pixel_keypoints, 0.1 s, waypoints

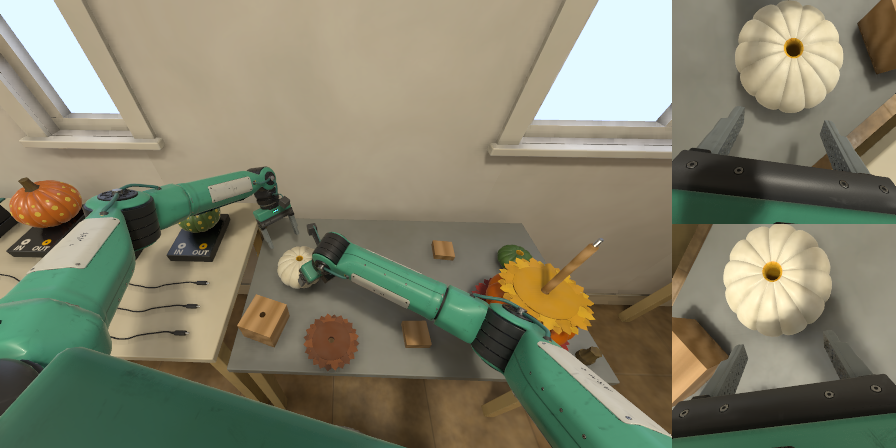R -62 148 803, -25 40 88, 79 -44 42, 86. L -174 45 899, 25 86 45, -78 45 -43, 86. Base. Camera 796, 0 -69 -72

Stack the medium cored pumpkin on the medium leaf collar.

R487564524 L436479520436535522461516517 B500500500
